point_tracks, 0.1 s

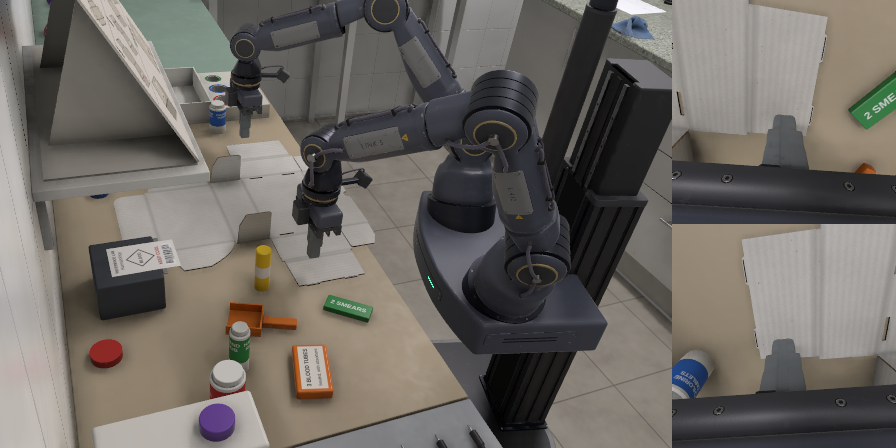R -220 -221 1571, -11 80 58, 39 58 -72, 0. L -42 50 1235, -11 80 59, 39 58 -72, 0. Base. Camera 826, 11 -80 -59
0: (245.0, 84.7, 1.501)
1: (242.4, 129.0, 1.578)
2: (244.7, 132.9, 1.564)
10: (318.9, 197.0, 1.165)
11: (314.5, 252.6, 1.228)
12: (310.6, 246.2, 1.242)
base: (0.000, 0.000, 0.000)

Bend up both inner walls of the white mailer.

0: (250.1, 86.2, 1.557)
1: (247.3, 128.9, 1.634)
2: (249.7, 132.7, 1.620)
10: (339.6, 219.8, 1.159)
11: (334.5, 274.6, 1.222)
12: (330.4, 267.9, 1.236)
